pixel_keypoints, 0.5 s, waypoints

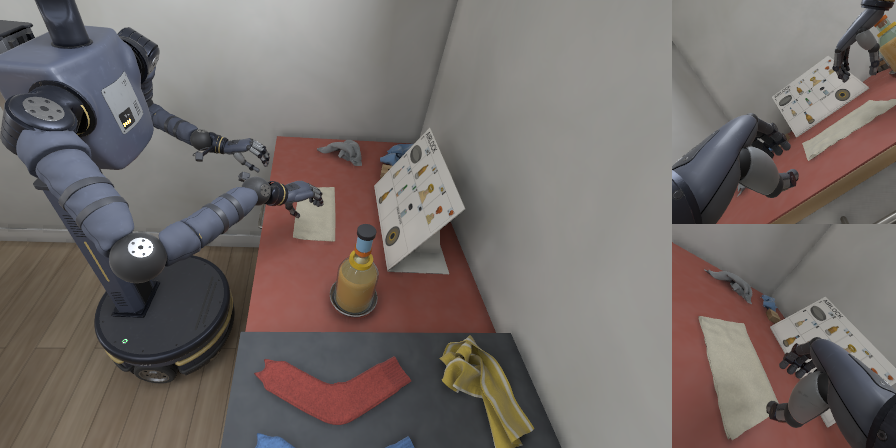R -95 -51 1061, 23 56 80, 68 -68 28, 50, tips 15 14 124, 21 79 125, 4 79 125, -12 79 122, -28 81 109. L -271 -209 1246, 64 62 45, -76 43 48, 29, tips 15 -25 124, 21 -69 125, 4 -69 126, -12 -70 122, -27 -72 110. Base. Camera 1572, 8 -72 -69

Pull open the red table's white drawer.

R471421563471473547478453561t500500500i500500500m500500500r500500500l500500500 L381416519405453515414440508t500500500i500500500m500500500r500500500l500500500 B500500500
